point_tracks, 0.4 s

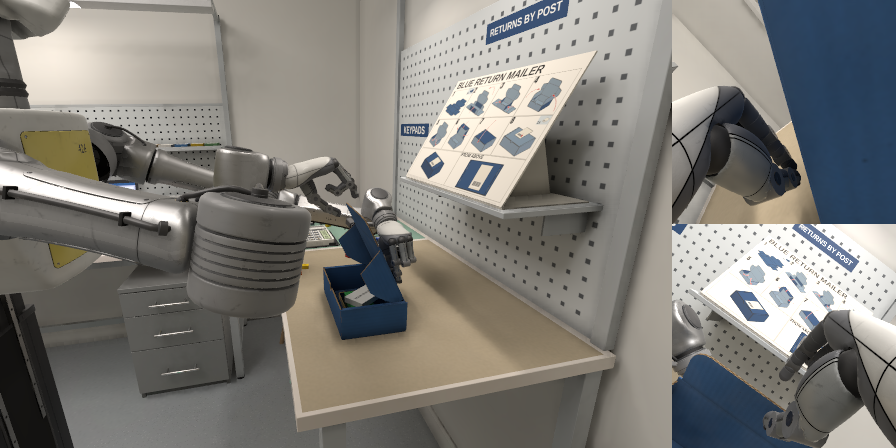R 17 -48 731, 62 65 43, 69 -72 8, 22, tips 14 24 134, 16 78 136, 7 47 80, -11 43 71. L 151 128 827, 16 98 -13, -19 16 97, 0, tips 17 -42 134, 19 -55 136, 7 -47 74, -11 -44 66. Base. Camera 425, -2 -96 -28
0: (306.0, 159.5, 0.679)
1: (336.3, 207.7, 0.730)
2: (349.9, 193.6, 0.733)
3: (0.014, 0.024, 0.134)
4: (0.016, 0.078, 0.136)
5: (0.007, 0.047, 0.080)
6: (-0.011, 0.043, 0.071)
10: (388.5, 227.3, 0.843)
11: (396.0, 276.1, 0.836)
12: (399.0, 276.0, 0.817)
13: (0.017, -0.042, 0.134)
14: (0.019, -0.055, 0.136)
15: (0.007, -0.047, 0.074)
16: (-0.011, -0.044, 0.066)
base: (0.000, 0.000, 0.000)

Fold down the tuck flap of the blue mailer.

0: (308.9, 167.1, 0.687)
1: (341.2, 212.1, 0.738)
2: (352.8, 199.2, 0.741)
3: (0.015, 0.028, 0.134)
4: (0.016, 0.073, 0.135)
10: (385.9, 229.8, 0.845)
11: (393.5, 278.6, 0.838)
12: (396.4, 278.5, 0.818)
13: (0.018, -0.045, 0.132)
14: (0.019, -0.052, 0.135)
16: (-0.011, -0.044, 0.067)
